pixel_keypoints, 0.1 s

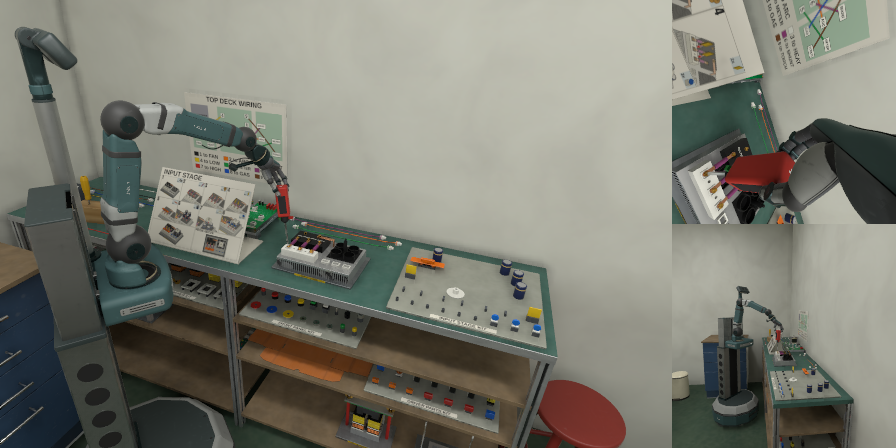R -189 -115 1484, 42 88 24, 20 -34 92, 38, tips 19 18 125, 24 68 126, 6 72 125. Base. Camera 867, 4 -89 -45

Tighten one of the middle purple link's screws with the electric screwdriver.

R429402499443452504447447495t501540486i497479493m499481493 B500500500
